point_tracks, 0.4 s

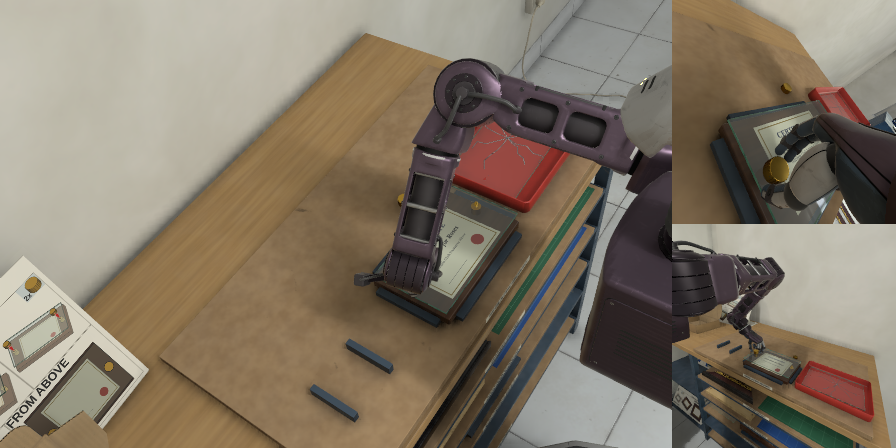R 137 97 1215, 15 62 77, 16 -78 60, 34, tips 12 16 105, 20 62 105, 5 63 105, -8 34 55, -18 33 50. Base. Camera 1089, -15 -62 -77
0: (409.0, 237.3, 1.123)
1: (412.5, 292.5, 1.199)
2: (415.5, 266.6, 1.231)
3: (0.012, 0.016, 0.105)
4: (0.020, 0.062, 0.105)
5: (0.005, 0.063, 0.105)
6: (-0.008, 0.034, 0.055)
7: (-0.018, 0.033, 0.050)
base: (0.000, 0.000, 0.000)

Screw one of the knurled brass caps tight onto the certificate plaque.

0: (409.2, 237.5, 1.123)
1: (425.7, 288.6, 1.200)
2: (402.9, 271.2, 1.230)
3: (0.013, 0.015, 0.105)
4: (0.020, 0.061, 0.105)
6: (-0.008, 0.034, 0.054)
